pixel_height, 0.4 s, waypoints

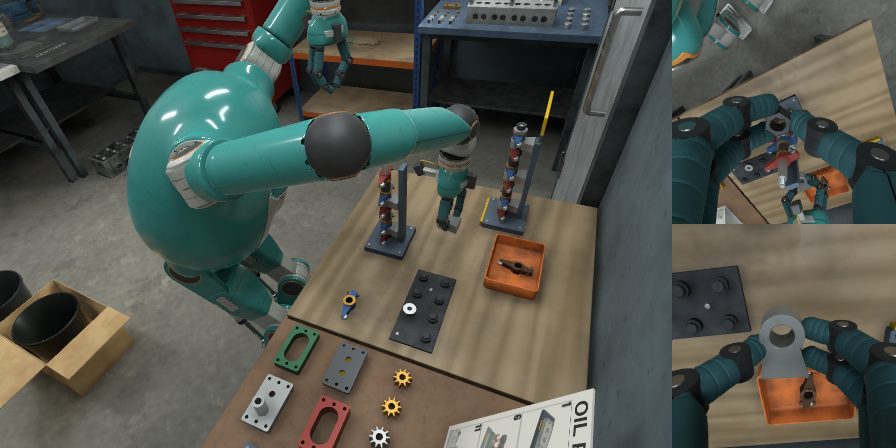R 183 647 690, 1 100 0, 48 0 88, 21, tips 0 -19 144, 12 19 146, -12 19 146. L -49 410 910, -2 100 0, 82 1 57, 7, tips 0 12 145, 12 -12 146, -12 -13 147. Base. Camera 780, -7 68 73, 100 10 0

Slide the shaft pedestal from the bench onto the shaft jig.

R442162275500500500485t500522490i500480492m500481493 L331082371500500500493t500494498i500504498m500506498
